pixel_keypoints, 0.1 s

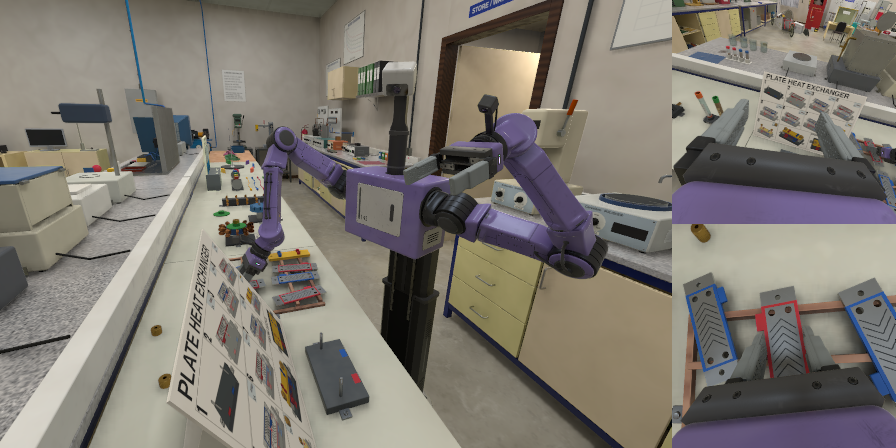R -335 205 1035, -56 83 2, -41 -31 86, 51. L 163 -75 514, -83 43 -35, -49 -26 83, 94. Base. Camera 1505, 2 -94 -33

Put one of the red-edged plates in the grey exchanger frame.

R421543499403591504400580495 L641396501 B500500500
